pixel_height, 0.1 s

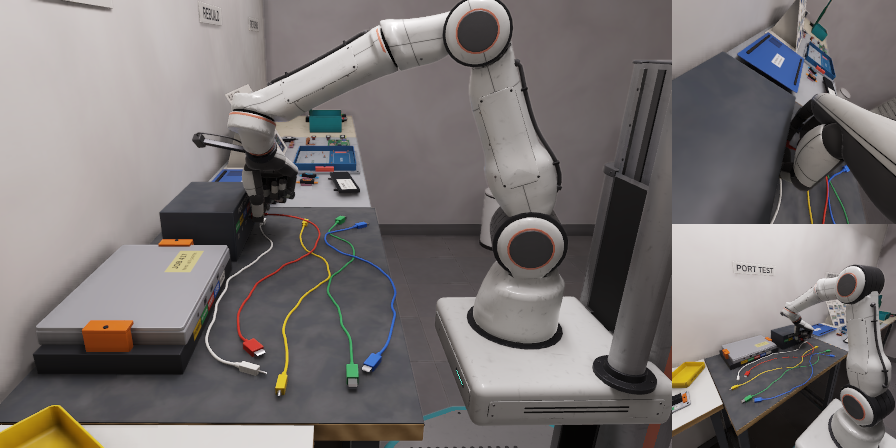R -173 381 1047, -4 100 1, 9 -1 100, 1, tips 21 52 153, 25 85 156, 9 64 89, -14 61 79, -31 60 72. Base. Camera 417, 0 35 94, 100 0 0

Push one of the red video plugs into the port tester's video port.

R257219036500499499499t506520490i504479489m500500500r500500500l501500500 B500500500
